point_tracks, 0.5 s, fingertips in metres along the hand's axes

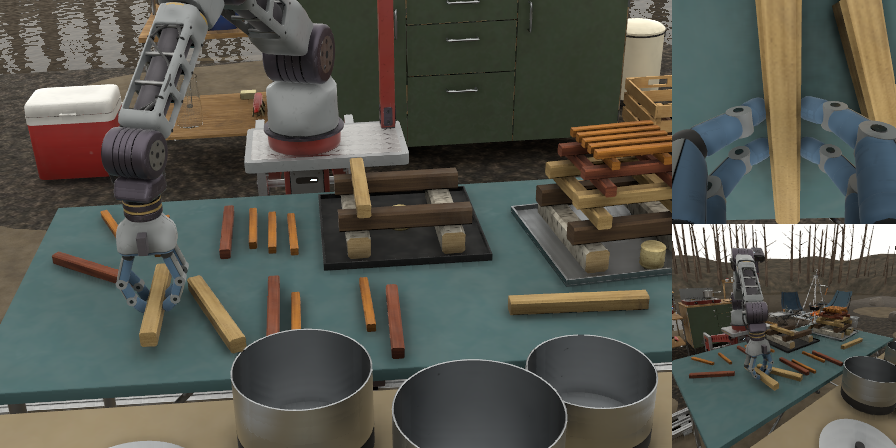R -291 119 1548, 4 90 44, 100 -6 2, 21, tips 18 -18 146, 18 18 146, -18 19 146, -18 -18 146. Base. Camera 820, -4 -90 -44
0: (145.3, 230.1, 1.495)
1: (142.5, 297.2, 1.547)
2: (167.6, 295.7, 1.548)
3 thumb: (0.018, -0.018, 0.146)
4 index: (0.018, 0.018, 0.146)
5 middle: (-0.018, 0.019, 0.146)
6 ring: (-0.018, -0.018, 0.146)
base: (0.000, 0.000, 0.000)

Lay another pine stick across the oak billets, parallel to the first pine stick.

0: (200.7, 179.7, 1.516)
1: (200.6, 247.3, 1.569)
2: (216.2, 246.4, 1.569)
3 thumb: (0.018, -0.005, 0.141)
4 index: (0.018, 0.000, 0.139)
5 middle: (-0.018, 0.000, 0.139)
6 ring: (-0.018, 0.000, 0.138)
